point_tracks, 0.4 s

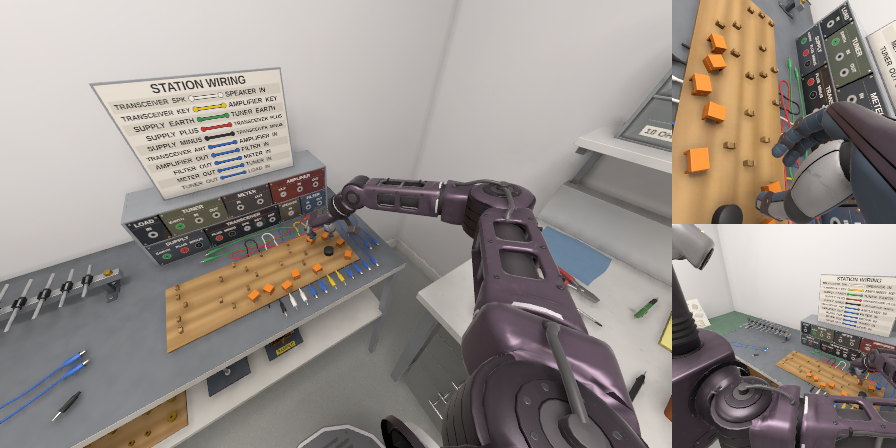R -42 35 657, 2 59 81, -100 -5 6, 31, tips 13 17 105, 20 61 106, 6 61 106, -8 34 56, -18 33 50. Base. Head -28 42. Camera 1453, 0 -74 -67
0: (317.2, 208.7, 0.560)
1: (329.3, 235.4, 0.655)
2: (311.9, 234.4, 0.658)
3: (0.013, 0.017, 0.105)
4: (0.020, 0.061, 0.106)
5: (0.006, 0.061, 0.106)
6: (-0.008, 0.034, 0.056)
7: (-0.018, 0.033, 0.050)
base: (0.000, 0.000, 0.000)
head: (-0.490, 0.734)

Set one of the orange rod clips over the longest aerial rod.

0: (316.1, 208.7, 0.560)
1: (328.5, 235.4, 0.656)
2: (311.2, 234.4, 0.659)
5: (0.006, 0.062, 0.106)
6: (-0.008, 0.033, 0.055)
7: (-0.018, 0.034, 0.050)
base: (-0.004, -0.006, -0.005)
head: (-0.487, 0.734)
